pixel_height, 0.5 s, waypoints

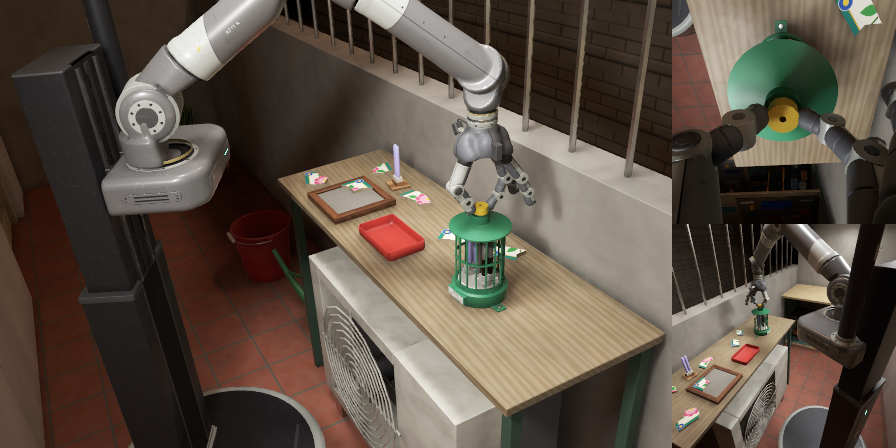R 241 651 1176, 0 100 -1, 95 0 33, 25, tips 0 -26 175, 30 97 176, 0 22 177, -30 98 175. Base. Camera 883, -5 50 87, 100 10 0

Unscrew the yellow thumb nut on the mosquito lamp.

R480201232500375501485t500512496i500498501m500480492r500499500 B500500500
